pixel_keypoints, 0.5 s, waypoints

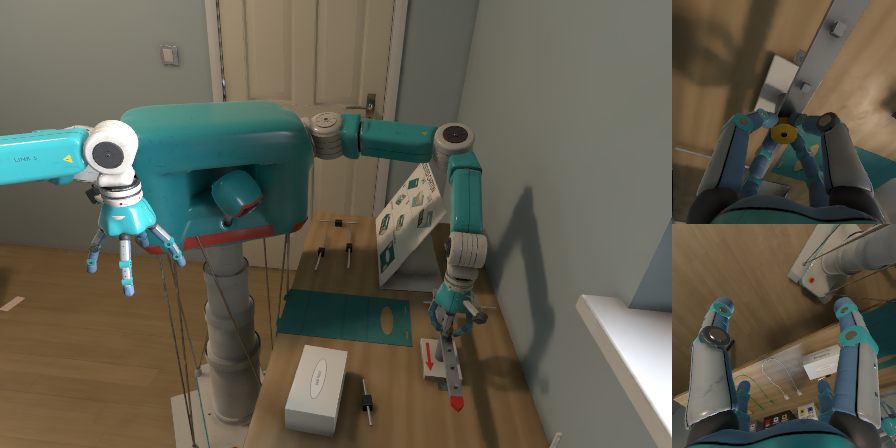R -348 70 764, -5 87 49, 98 -6 20, 126, tips 0 -73 123, 72 0 123, 0 72 123, -72 0 123. L 251 237 986, -5 87 49, -43 42 -79, 22, tips 0 17 123, 18 0 123, 0 -17 123, -17 0 123. Base. Camera 780, 5 -87 -49

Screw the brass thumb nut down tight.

R289466500256562500345553500 L620591500603653517616655483t500493497i490500495m500511495r511500494 B500500500
